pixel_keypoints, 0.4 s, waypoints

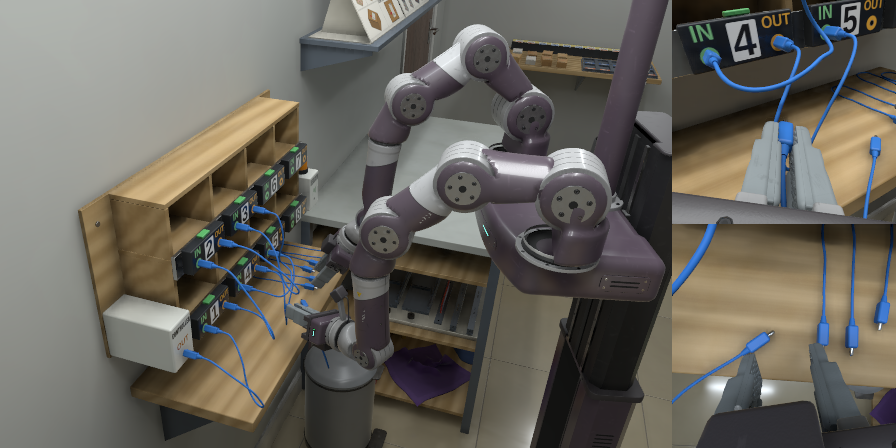R -39 124 1466, -54 63 56, 9 -61 79, 42. L -90 191 1318, -72 -23 65, 68 -4 73, 12. Base. Camera 902, 3 -87 -48

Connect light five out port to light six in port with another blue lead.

R502563465472604488492589480 L498657500461627497455629504 B500499500
